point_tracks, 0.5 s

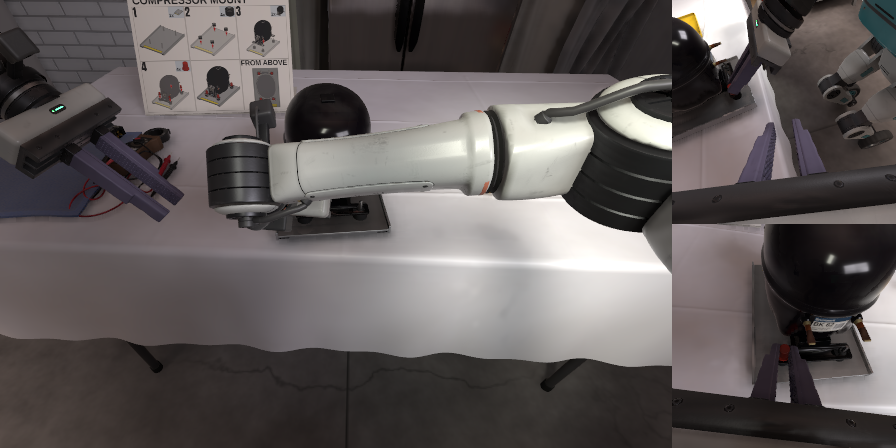R -59 -32 544, 9 3 100, 99 9 -9, 14. L -238 -29 446, 68 62 39, -21 67 -71, 25. Base. Head 3 44. Camera 1166, 0 -72 -69
0: (282.6, 195.9, 0.424)
1: (290.6, 203.3, 0.545)
2: (310.4, 204.9, 0.542)
10: (78.8, 139.2, 0.399)
11: (154.1, 212.5, 0.430)
12: (173.4, 192.0, 0.462)
base: (0.000, 0.000, 0.000)
head: (0.058, 0.760)

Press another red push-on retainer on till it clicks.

0: (282.4, 195.3, 0.423)
1: (287.3, 202.1, 0.545)
2: (313.5, 204.3, 0.541)
10: (78.7, 139.1, 0.399)
11: (154.0, 212.5, 0.430)
12: (173.4, 192.0, 0.462)
